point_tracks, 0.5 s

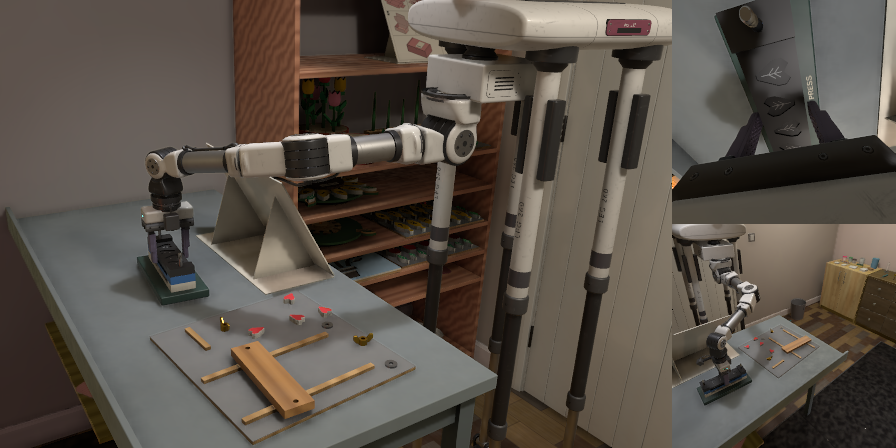R -393 73 1511, -3 94 35, 88 -14 45, 63. Base. Camera 677, 3 -94 -35
0: (166.0, 205.8, 1.469)
1: (151.3, 256.5, 1.492)
2: (186.1, 250.9, 1.530)
base: (0.000, 0.000, 0.000)

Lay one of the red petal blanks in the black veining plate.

0: (178.9, 179.8, 1.408)
1: (163.8, 233.4, 1.429)
2: (199.2, 227.5, 1.470)
